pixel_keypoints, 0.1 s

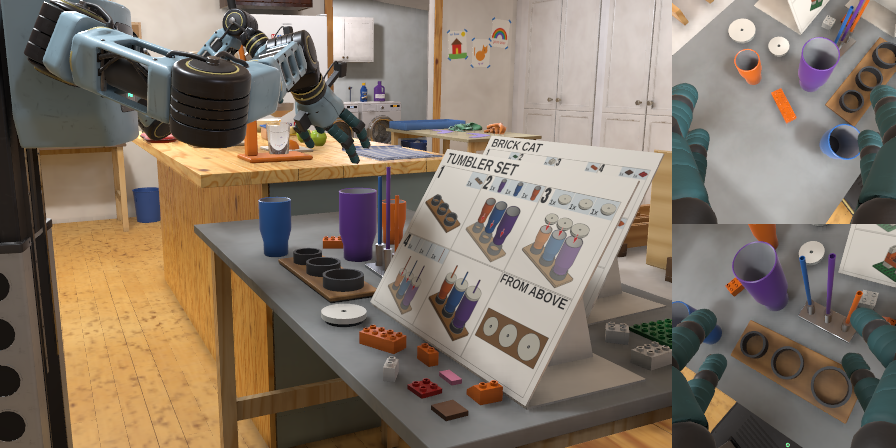R 1 -151 1242, 32 53 78, 78 32 -54, 90, tips 19 -53 131, 19 53 131, -19 53 131, -19 -53 131. L -87 -307 1560, 63 75 -17, -46 19 -87, 112, tips 19 66 131, 19 -66 131, -19 -66 131, -19 66 131. Base. Camera 386, -1 -98 -21

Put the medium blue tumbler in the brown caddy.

R473328542463383536515400548t500500500i500500500m500500500r500500500 L430247500447303500475301500
